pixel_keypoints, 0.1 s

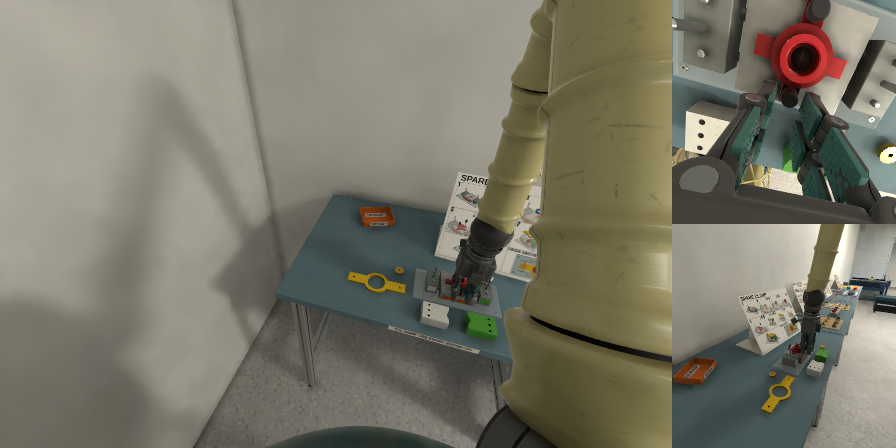R 358 194 764, 0 77 64, 95 19 -24, 24. Base. Camera 698, 0 -78 -63

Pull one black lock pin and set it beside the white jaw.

R637557501617598498629602503 B500500500
